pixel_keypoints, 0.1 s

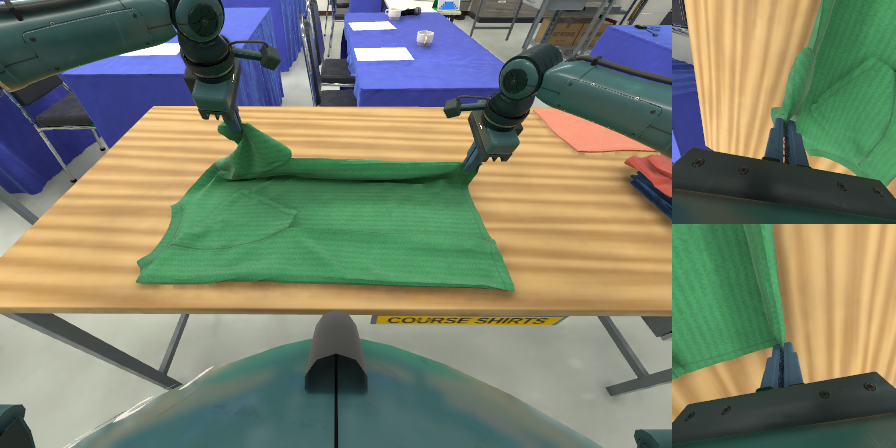R 290 -130 585, 2 45 89, -1 -89 45, 3. L -193 -192 514, -10 33 94, -1 94 -33, 4. Base. Head 0 48. Camera 1225, 0 -67 -74

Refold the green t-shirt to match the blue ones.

R662348490634417496632407491 L374275473395367478397347482
